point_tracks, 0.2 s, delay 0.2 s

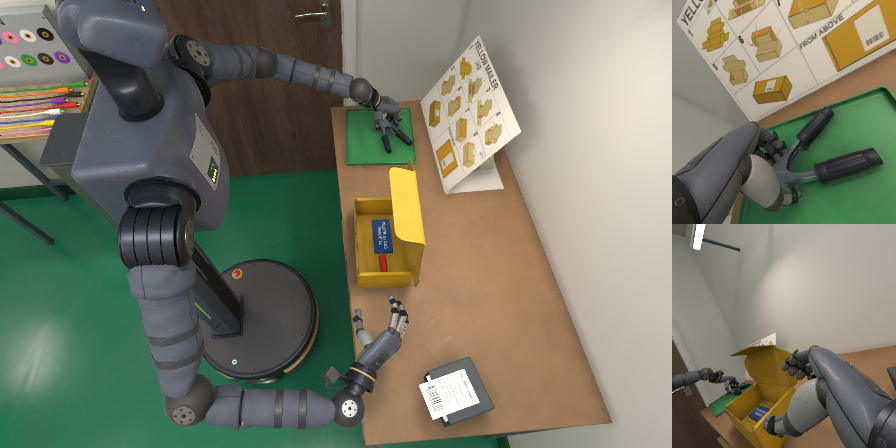R 91 193 906, -9 -68 73, 88 -39 -26, 70, tips 15 4 124, 21 90 125, 4 89 125, -13 90 121, -27 92 108. L 185 -348 1400, 5 48 88, -92 36 -15, 38, tips 15 -13 124, 21 -68 125, 4 -65 126, -13 -63 122, -27 -64 109. Base. Camera 1901, -4 -51 -86
0: (383.5, 355.0, 0.819)
1: (356.9, 313.3, 0.918)
2: (392.2, 300.1, 0.894)
3: (0.015, 0.004, 0.124)
4: (0.021, 0.090, 0.125)
5: (0.004, 0.089, 0.125)
6: (-0.013, 0.090, 0.121)
7: (-0.027, 0.092, 0.108)
10: (389.4, 100.1, 1.294)
11: (379.4, 128.1, 1.395)
12: (394.2, 122.9, 1.404)
13: (0.015, -0.013, 0.124)
14: (0.021, -0.068, 0.125)
15: (0.004, -0.065, 0.126)
16: (-0.013, -0.063, 0.122)
17: (-0.027, -0.064, 0.109)
base: (0.000, 0.000, 0.000)

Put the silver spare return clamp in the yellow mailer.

0: (383.6, 354.9, 0.819)
1: (356.9, 313.3, 0.918)
2: (392.3, 300.1, 0.894)
3: (0.015, 0.005, 0.124)
4: (0.021, 0.089, 0.126)
5: (0.004, 0.088, 0.125)
7: (-0.028, 0.092, 0.108)
10: (389.3, 100.4, 1.295)
11: (381.8, 127.4, 1.397)
12: (391.7, 123.9, 1.403)
13: (0.018, -0.052, 0.113)
14: (0.020, -0.049, 0.119)
15: (0.004, -0.055, 0.121)
16: (-0.012, -0.058, 0.120)
17: (-0.027, -0.063, 0.109)
